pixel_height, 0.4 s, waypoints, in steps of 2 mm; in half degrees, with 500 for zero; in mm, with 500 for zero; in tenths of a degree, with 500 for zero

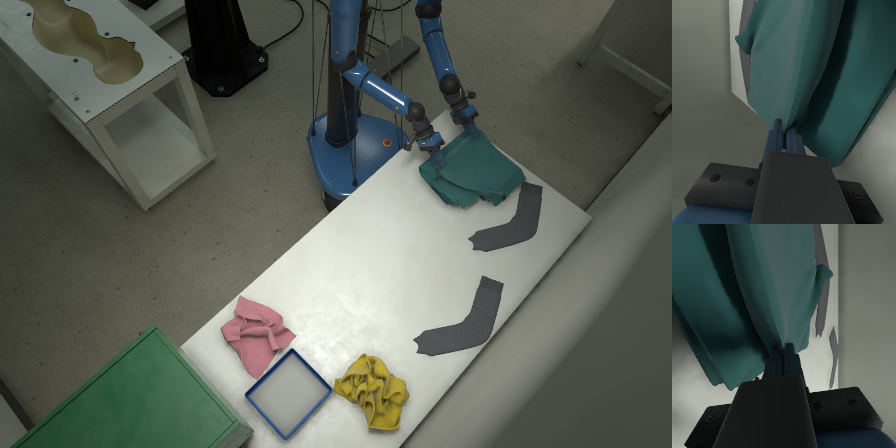R 447 1606 1028, 52 64 -56, 43 -77 -47, 7. L 588 1606 1160, 53 63 -57, -43 77 47, 8. Base. Camera 2513, 3 90 43, 100 -3 0

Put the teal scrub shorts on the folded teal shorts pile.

R435162444500500500497 L468135444500500500499 B501500499
